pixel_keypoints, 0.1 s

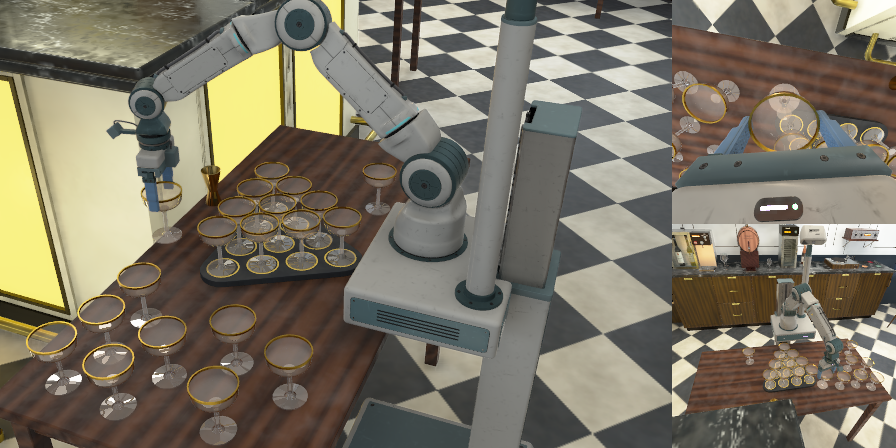R -381 -64 1580, -2 84 54, 12 -53 84, 87. Base. Camera 1015, 1 -84 -54

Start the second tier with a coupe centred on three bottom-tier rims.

R329350494328442496343409493 B500500500
